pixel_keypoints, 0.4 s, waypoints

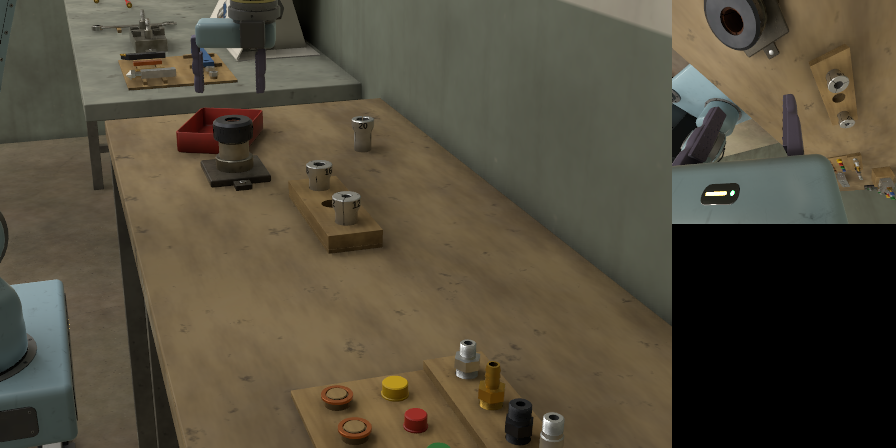R -110 -194 1357, -1 91 41, 100 1 0, 72. Camera 489, -1 -93 -38

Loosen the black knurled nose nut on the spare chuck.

R411167527393288544439303504
